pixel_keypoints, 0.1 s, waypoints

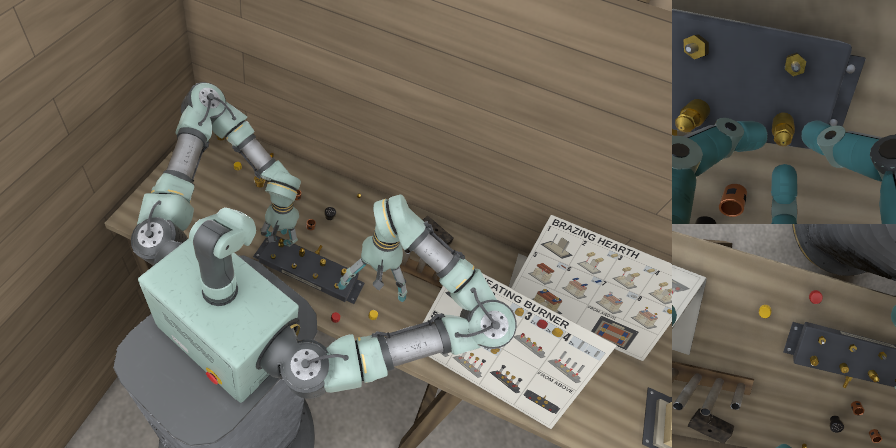R 91 123 1249, -10 58 81, -77 -56 31, 142, tips 0 -82 147, 71 41 147, -71 41 147. L -162 37 1559, -10 58 81, -96 15 -23, 27, tips 0 22 147, 19 -11 146, -19 -11 146. Base. Camera 2232, 10 -58 -81

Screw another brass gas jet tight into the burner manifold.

R546535500 L447470481436510481455505483t500501500i501500500m499499500 B500500500
